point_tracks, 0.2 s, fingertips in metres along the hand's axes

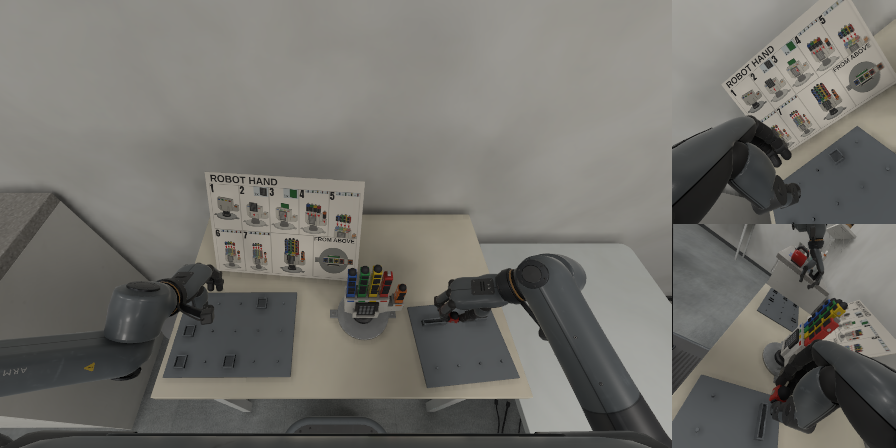R 265 203 657, 0 62 79, -98 -17 13, 18, tips 16 30 123, 25 64 124, 6 64 124, -13 41 58. L -275 162 658, 0 61 79, -1 79 -61, 33, tips 17 -22 123, 26 -71 125, 6 -71 125, -13 -41 67. Base. Head 0 53. Camera 800, 0 -61 -79
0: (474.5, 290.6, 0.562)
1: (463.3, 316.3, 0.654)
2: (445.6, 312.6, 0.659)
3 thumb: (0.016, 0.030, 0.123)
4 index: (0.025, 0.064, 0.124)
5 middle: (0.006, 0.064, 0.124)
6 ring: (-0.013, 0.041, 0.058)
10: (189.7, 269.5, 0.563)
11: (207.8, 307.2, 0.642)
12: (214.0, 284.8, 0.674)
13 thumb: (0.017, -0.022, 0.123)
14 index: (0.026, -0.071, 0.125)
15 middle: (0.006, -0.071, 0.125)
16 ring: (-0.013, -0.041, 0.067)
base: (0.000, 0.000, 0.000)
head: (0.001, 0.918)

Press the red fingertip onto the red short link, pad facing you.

0: (462.9, 274.4, 0.538)
1: (448.8, 304.2, 0.628)
2: (438.3, 298.8, 0.636)
3 thumb: (0.018, 0.041, 0.120)
4 index: (0.024, 0.059, 0.123)
5 middle: (0.006, 0.059, 0.123)
10: (189.6, 269.5, 0.563)
11: (207.7, 307.1, 0.642)
12: (213.9, 284.8, 0.674)
14 index: (0.025, -0.071, 0.125)
15 middle: (0.006, -0.072, 0.125)
16 ring: (-0.013, -0.041, 0.066)
